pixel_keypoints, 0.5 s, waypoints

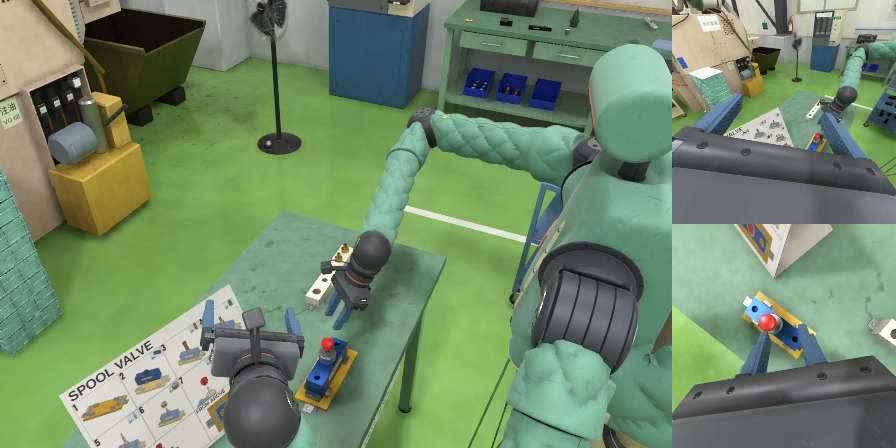R -5 231 1341, -43 82 39, -40 -56 73, 39. L -128 134 819, -20 -43 88, 95 13 28, 110. Base. Camera 1169, 1 -80 -60

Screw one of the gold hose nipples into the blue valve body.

R507541580509608581489597564 L420709501456636501370624501 B500500500
